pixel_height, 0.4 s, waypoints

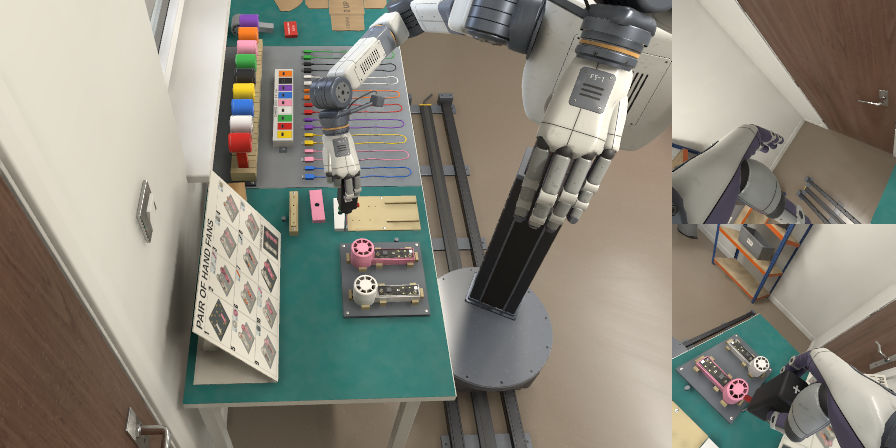R 53 1074 913, 1 100 1, 24 1 -97, 36, tips 16 20 124, 24 71 125, 6 71 125, -10 43 55, -22 42 51. L 242 511 453, 0 100 0, 41 0 91, 96, tips 15 12 123, 21 -106 124, 4 -106 125, -13 -107 122, -28 -104 102. Base. Camera 1342, 2 80 60, 100 -2 0

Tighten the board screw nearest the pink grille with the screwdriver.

R382200257500494499485t504534489i498481495m499483494r500500500l500500500 L539175831 B500500500
